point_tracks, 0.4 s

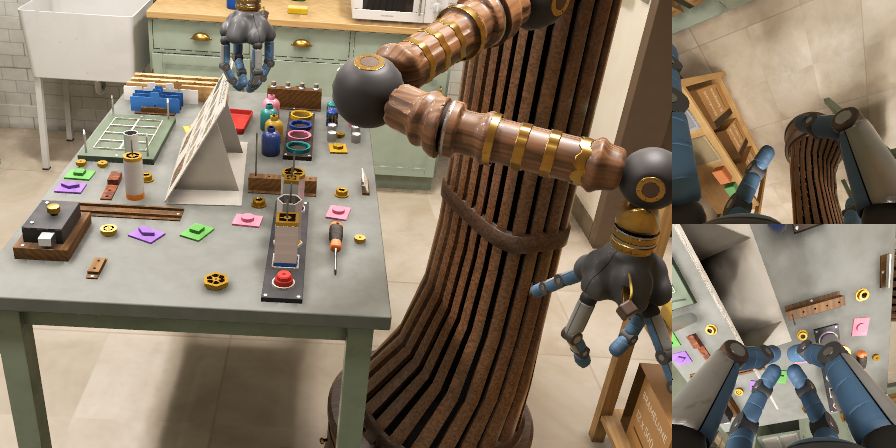R -220 -348 1832, -7 88 48, 49 45 -75, 19, tips 0 -19 179, 19 0 179, 0 19 179, -19 0 179. L 394 188 1100, -6 88 48, -89 17 -42, 45, tips 0 33 179, 145 0 158, 0 -32 179, -146 0 158. Base. Camera 872, 6 -88 -48
0: (246.8, 33.7, 1.775)
1: (242.8, 79.7, 1.847)
2: (249.2, 84.5, 1.818)
3: (0.000, -0.019, 0.179)
4: (0.019, 0.000, 0.179)
5: (0.000, 0.019, 0.179)
6: (-0.019, 0.000, 0.179)
10: (620.0, 282.0, 1.043)
11: (583.7, 355.1, 1.086)
12: (616.2, 344.6, 1.114)
13: (0.000, 0.033, 0.179)
14: (0.145, 0.000, 0.158)
15: (0.000, -0.032, 0.179)
16: (-0.146, 0.000, 0.158)
base: (0.000, 0.000, 0.000)

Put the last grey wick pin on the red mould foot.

0: (256.3, 66.8, 1.819)
1: (252.2, 110.6, 1.890)
2: (258.9, 115.7, 1.861)
3: (0.000, -0.020, 0.179)
10: (619.8, 281.9, 1.043)
11: (583.5, 355.1, 1.086)
12: (616.0, 344.5, 1.114)
14: (0.145, 0.000, 0.159)
